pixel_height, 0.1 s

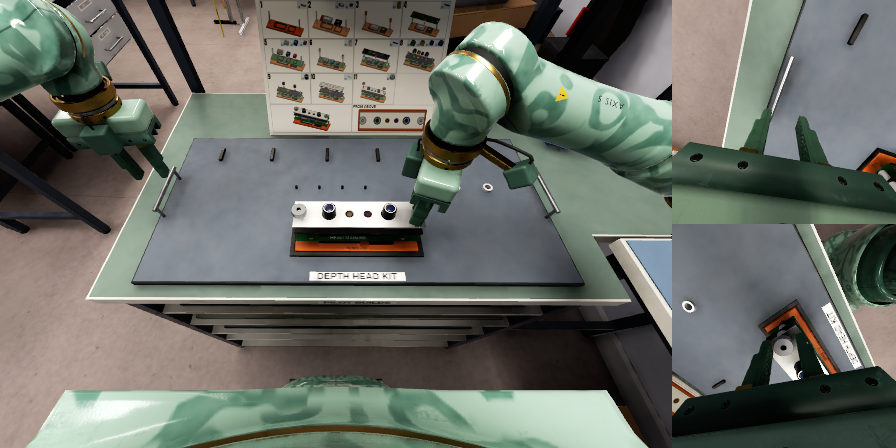R 138 347 245, 0 100 -1, -36 0 -93, 32. L -334 343 327, -1 100 -1, 99 1 13, 34. Base. Head 0 58. Camera 451, 0 85 53, 100 0 0

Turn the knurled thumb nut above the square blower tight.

R419208105500449501506 L148170108 B500500500 E500499
